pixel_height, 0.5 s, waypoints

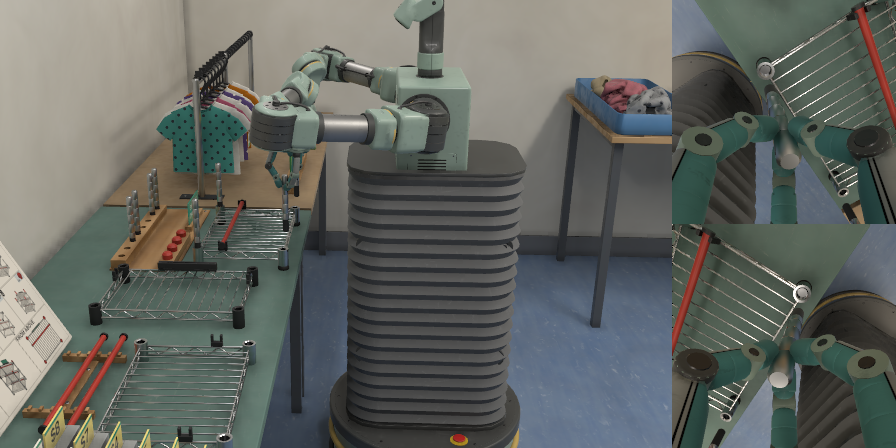R -111 626 2237, -17 99 1, 98 17 -5, 10, tips 0 -13 145, 12 7 145, -10 6 145. L -126 625 1952, -17 99 1, -98 -17 5, 10, tips 0 12 145, 11 -7 145, -12 -7 145. Base. Camera 850, 0 35 94, 100 0 0

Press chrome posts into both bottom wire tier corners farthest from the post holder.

R294156210501500501499t500519488i476484482m524486482 L283190210500500500501t500480488i475513482m526515481 B500500500
